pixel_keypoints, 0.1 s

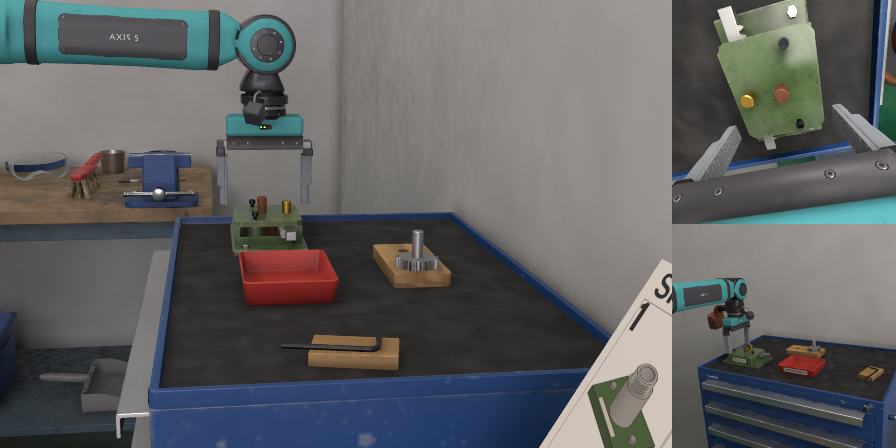R -108 -43 1303, -2 97 23, -99 2 -15, 110. Camera 1277, 1 -97 -23

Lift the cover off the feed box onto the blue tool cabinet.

R429342479473463479385464479
